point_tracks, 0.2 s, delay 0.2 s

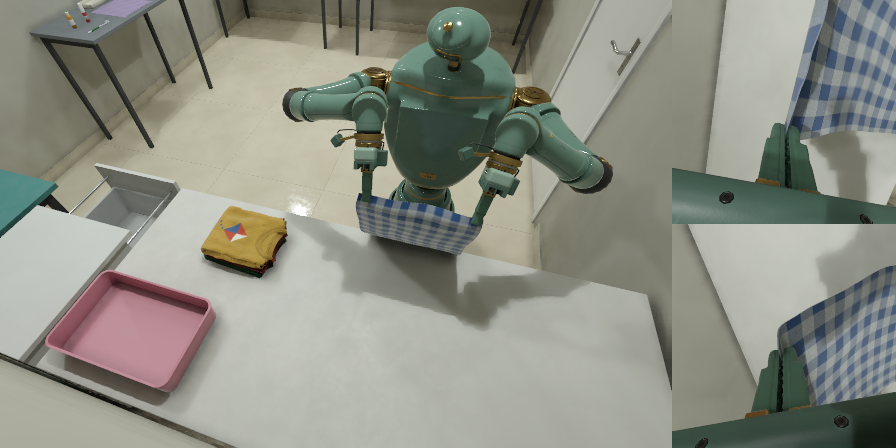R 76 -68 853, -1 96 30, 27 -28 92, 2. L 324 -11 794, -27 89 35, 28 -28 92, 2. Base. Camera 964, -3 -62 -78
0: (367.5, 145.9, 0.818)
1: (365.0, 196.4, 0.843)
2: (366.6, 194.6, 0.863)
10: (499.0, 168.8, 0.751)
11: (475.5, 217.1, 0.804)
12: (476.3, 219.7, 0.784)
base: (0.000, 0.000, 0.000)

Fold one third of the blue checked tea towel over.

0: (364.3, 159.5, 0.817)
1: (361.5, 210.0, 0.836)
2: (363.0, 208.5, 0.855)
10: (495.1, 183.3, 0.751)
11: (472.1, 232.0, 0.796)
12: (473.1, 234.2, 0.777)
